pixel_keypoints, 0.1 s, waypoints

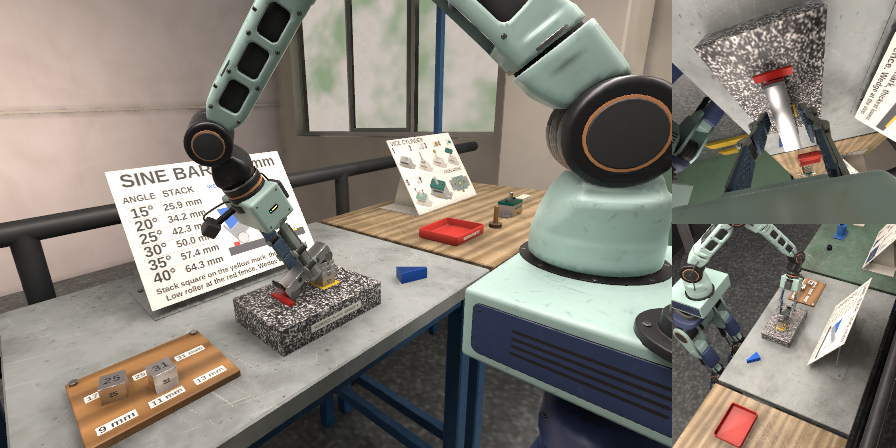R -67 76 698, 40 71 57, -68 -18 71, 52. Base. Camera 375, -5 -96 -28

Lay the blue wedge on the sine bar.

R431450483475531482452518484 B500500500
